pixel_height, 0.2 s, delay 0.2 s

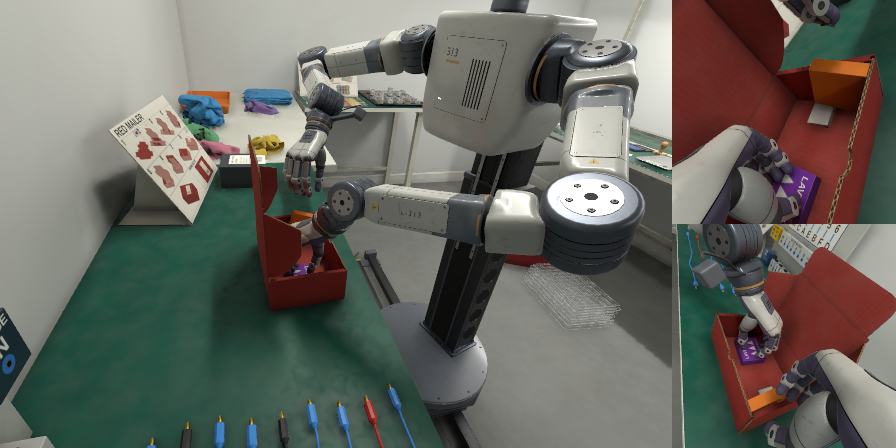R -35 361 750, 8 98 -18, -49 -12 -86, 30, tips 15 24 124, 21 69 125, 4 70 125, -13 71 122, -27 74 109. L -44 459 575, -1 100 0, 92 1 -39, 22, tips 15 -28 125, 21 -65 126, 4 -65 125, -12 -65 121, -28 -67 109. Base. Camera 496, 3 52 85, 100 -6 0

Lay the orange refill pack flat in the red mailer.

R312194128517445537502t500499500i500502500m500500500r500500500 L303272021500500500508t499509502i500501500m500500500l500500500 B500500500
